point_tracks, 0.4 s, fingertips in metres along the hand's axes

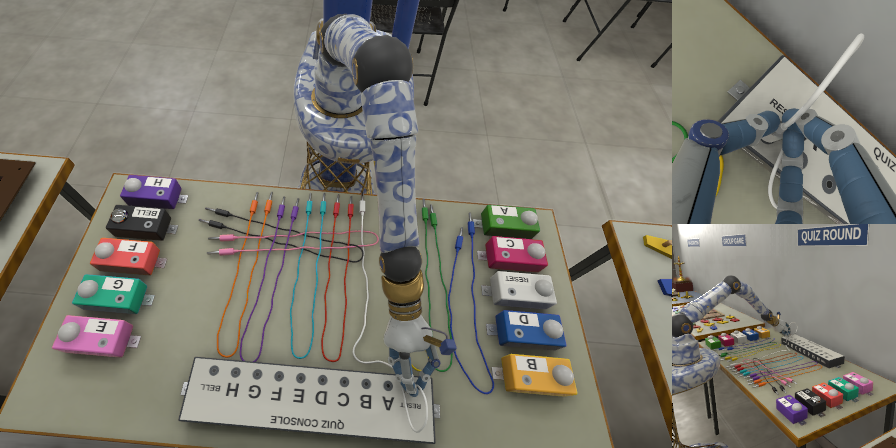R 148 310 698, 13 97 20, -98 16 -11, 4, tips 0 -13 146, 9 2 149, 0 9 143. Base. Camera 844, 3 -49 -87
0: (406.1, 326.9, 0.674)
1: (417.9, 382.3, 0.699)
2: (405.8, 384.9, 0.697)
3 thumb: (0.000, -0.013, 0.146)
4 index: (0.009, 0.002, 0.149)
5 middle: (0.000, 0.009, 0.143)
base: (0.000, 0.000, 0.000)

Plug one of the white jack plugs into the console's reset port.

0: (405.5, 329.0, 0.683)
1: (417.3, 382.9, 0.711)
2: (404.4, 385.6, 0.708)
3 thumb: (0.000, 0.000, 0.139)
4 index: (-0.013, -0.008, 0.133)
5 middle: (0.010, -0.003, 0.134)
